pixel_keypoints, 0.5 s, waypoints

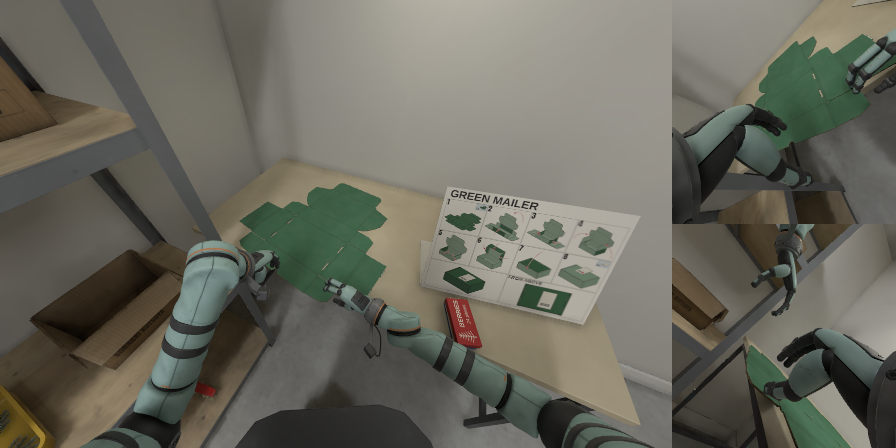R -12 195 617, -60 16 78, -53 -81 -25, 34, tips 12 16 105, 18 63 106, 4 63 105. L -166 133 553, -1 71 70, -23 68 -69, 67, tips 13 0 104, 18 -78 105, 3 -79 105. Base. Head -3 39. Camera 612, 0 -71 -71

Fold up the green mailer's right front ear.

R515606566491608553483592556t500506500i500494500m500495500 L440497693440556683454527653t500497500i500503500m500503500 B500500500
